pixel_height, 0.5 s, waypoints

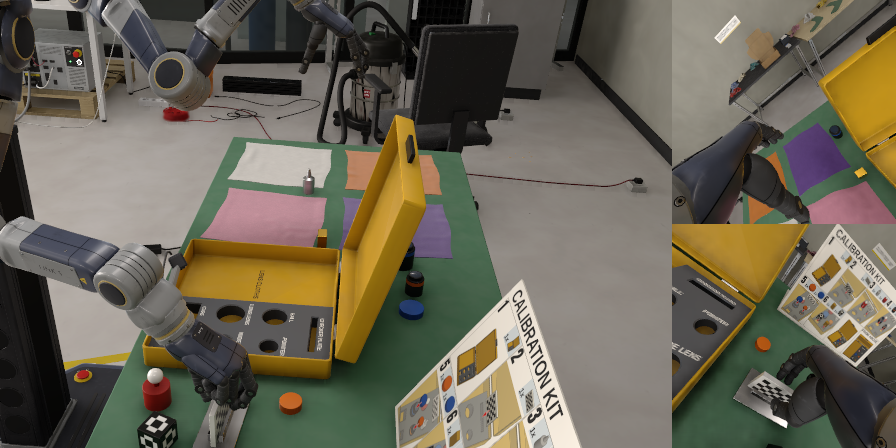R -130 710 706, 0 100 0, 99 0 -14, 27, tips 15 27 124, 23 68 125, 6 69 125, -10 40 66, -21 39 59. L 15 392 1293, 0 100 0, -100 0 5, 96, tips 15 12 123, 21 -106 124, 4 -106 125, -13 -107 122, -28 -104 102. Base. Camera 771, 3 50 87, 100 -6 0

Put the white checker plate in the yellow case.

R220396059500500500489t500506500i500496500m500495501r500500499l500500500 L332069379 B500500500
